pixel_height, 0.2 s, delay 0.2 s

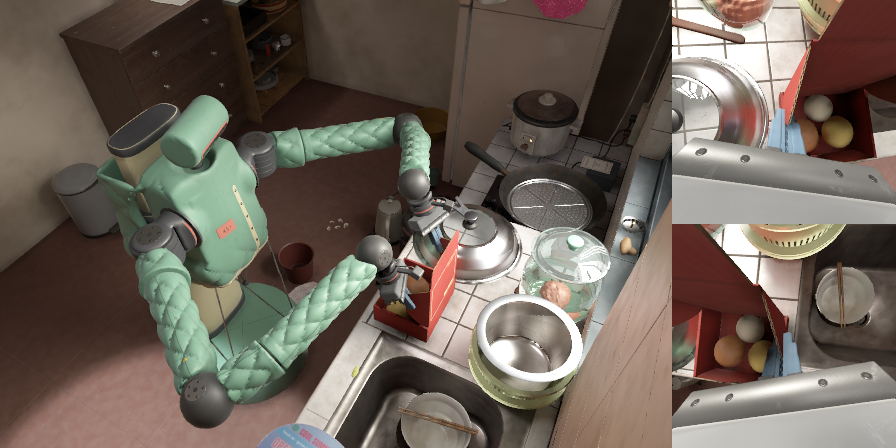R 113 1147 796, 43 90 -10, -21 -1 -98, 2. L 219 1151 989, 36 85 -39, -75 1 -67, 1. Base. Camera 1537, -5 72 69, 100 7 0

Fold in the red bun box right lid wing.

R408298386498534493502 L434250383495466496499 B500500500
